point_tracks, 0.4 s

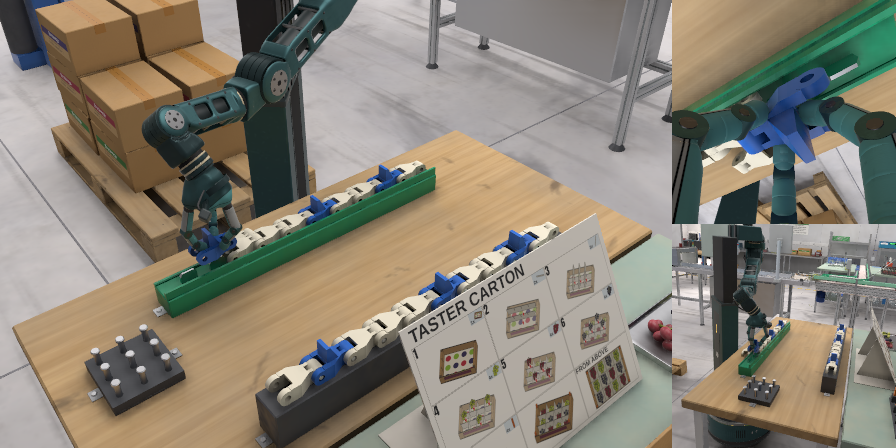R -239 32 1337, 0 82 58, -92 -22 32, 27, tips 0 -22 152, 19 11 152, -19 11 152. Base. Camera 921, -4 -80 -59
0: (205.4, 187.3, 1.267)
1: (222.9, 242.3, 1.329)
2: (201.8, 236.7, 1.344)
3: (0.000, -0.022, 0.152)
4: (0.019, 0.011, 0.152)
5: (-0.019, 0.011, 0.152)
base: (0.000, 0.000, 0.000)

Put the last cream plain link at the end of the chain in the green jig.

0: (206.2, 191.3, 1.274)
1: (220.4, 244.9, 1.339)
2: (205.9, 241.2, 1.349)
3: (0.000, -0.013, 0.148)
4: (0.010, 0.004, 0.148)
5: (-0.009, 0.001, 0.147)
